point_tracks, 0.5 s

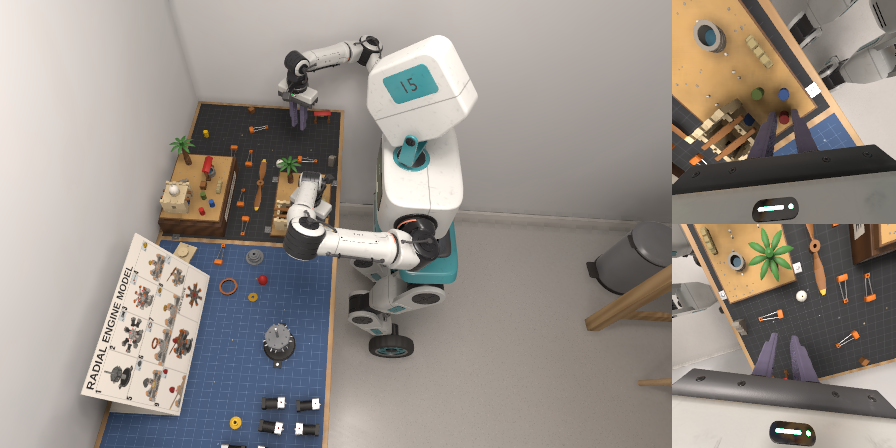R -133 -360 1567, -5 53 85, -87 -43 22, 24. L -85 12 1492, -5 52 85, 84 48 -25, 27. Base. Camera 1314, 4 -52 -85
0: (297.0, 97.2, 1.465)
1: (303.3, 125.4, 1.562)
2: (292.7, 120.7, 1.572)
10: (310.0, 207.4, 1.390)
11: (315.9, 230.0, 1.486)
12: (304.4, 223.3, 1.498)
base: (0.000, 0.000, 0.000)

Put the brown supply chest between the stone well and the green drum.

0: (285.7, 92.6, 1.529)
1: (287.8, 123.9, 1.613)
2: (280.1, 113.6, 1.639)
10: (309.5, 204.9, 1.339)
11: (315.7, 228.5, 1.435)
12: (303.8, 221.6, 1.447)
